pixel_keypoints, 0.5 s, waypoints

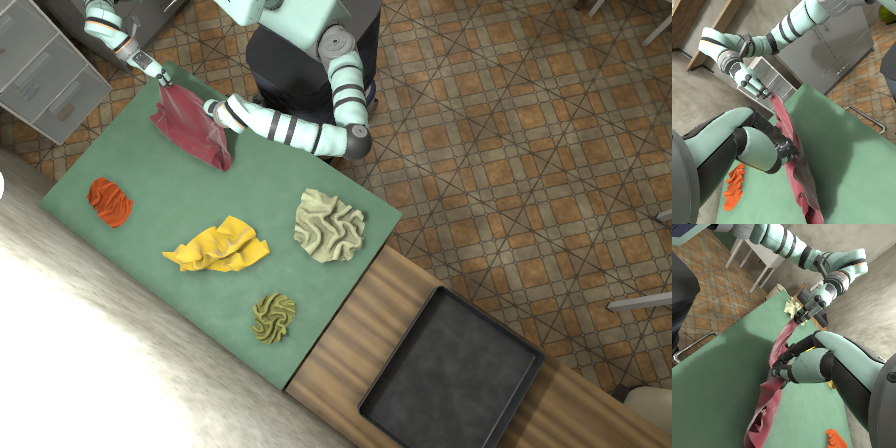R -479 -394 1243, 9 31 95, 77 58 -26, 0, tips 16 42 104, 19 49 105, 4 30 101. L -318 -287 1213, -8 19 98, 84 54 -4, 0, tips 8 -35 102, 17 -36 103, 4 -41 107. Base. Camera 1245, -1 -25 -97

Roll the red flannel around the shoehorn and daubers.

R303245485323285487328292485t502531480i497478489m501496497 L372312483383346485377340484t508474486i497519488m501515491
